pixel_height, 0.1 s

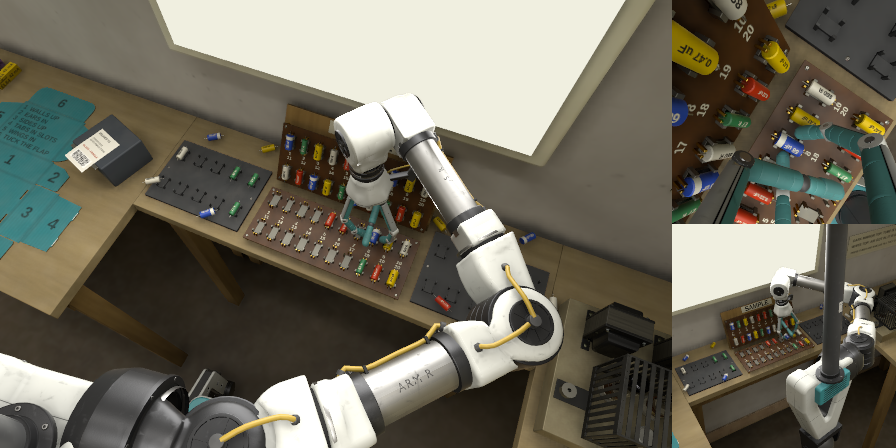R 65 846 425, 13 99 -9, -37 -4 -93, 48, tips 0 53 154, 18 10 199, -16 8 200. Base. Camera 873, -2 88 47, 100 2 0

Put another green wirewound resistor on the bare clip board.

R375231027500500500498t500500500i498499500m500500500 B500500500
